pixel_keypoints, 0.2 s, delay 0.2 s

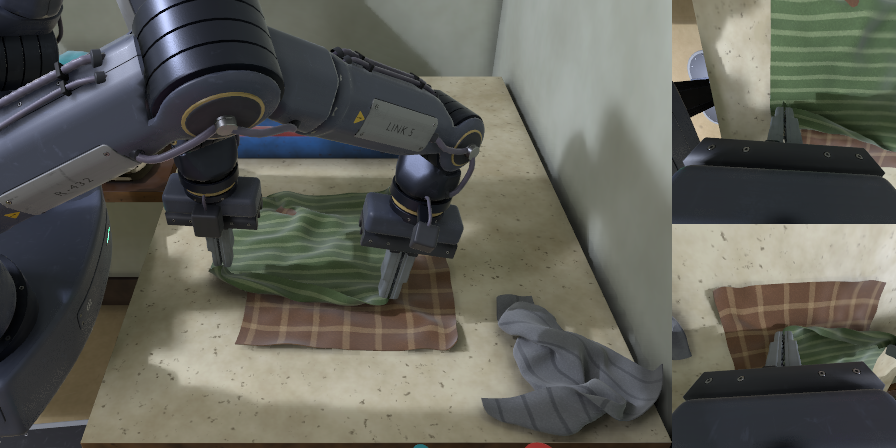R 67 78 861, -20 79 58, -98 -15 -14, 2. L -149 41 909, 0 72 70, 100 6 -6, 2. Base. Camera 611, 0 -81 -59

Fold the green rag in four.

R578476500563593500542590500 L364475450390558471370558471
